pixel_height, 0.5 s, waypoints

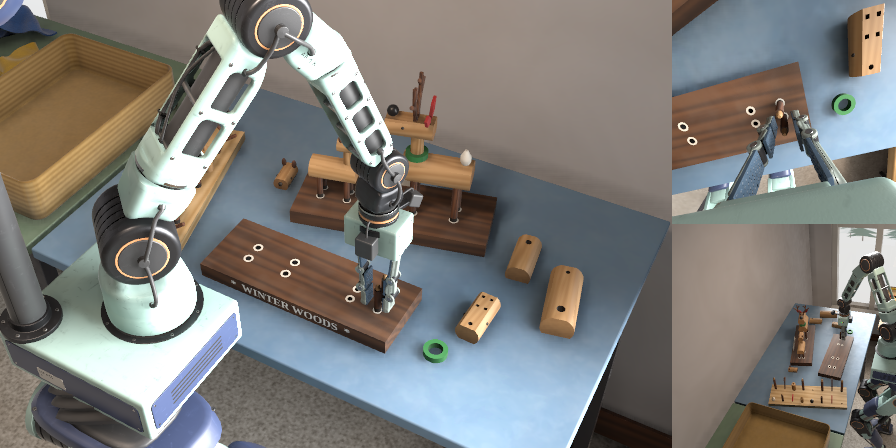R 48 1141 1053, 0 100 -2, 87 -1 -49, 28. Base. Camera 1208, -1 68 73, 100 2 0

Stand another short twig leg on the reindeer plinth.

R376279104500500500500 B500500500
